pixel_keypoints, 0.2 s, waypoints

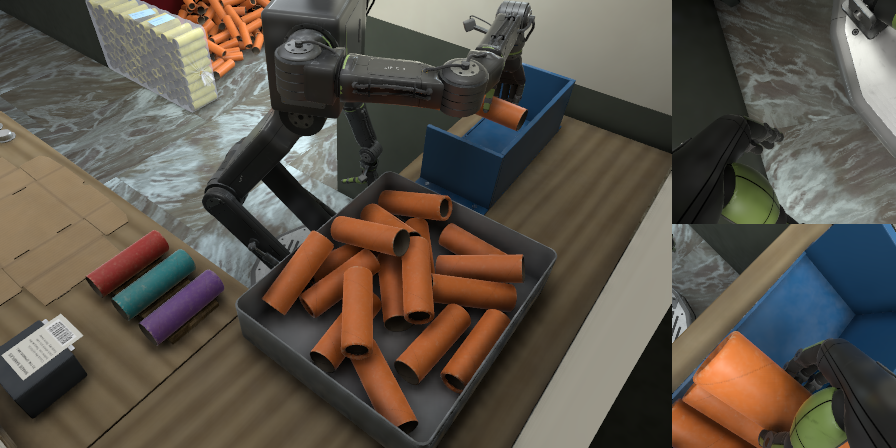R 384 -286 1296, -26 94 22, 51 -6 86, 48, tips 16 15 124, 21 77 125, 4 79 125, -13 80 122, -27 77 109. L 76 -130 1998, -61 29 74, -74 -54 -40, 96, tips 15 12 123, 21 -106 124, 4 -106 125, -13 -107 122, -28 -104 102. Base. Camera 1685, -1 -70 -71

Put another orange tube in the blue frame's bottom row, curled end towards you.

R665278521647347527652350516t499517497i500492499m499495499r500497500l500499500 L539432500t500500500 B500500500
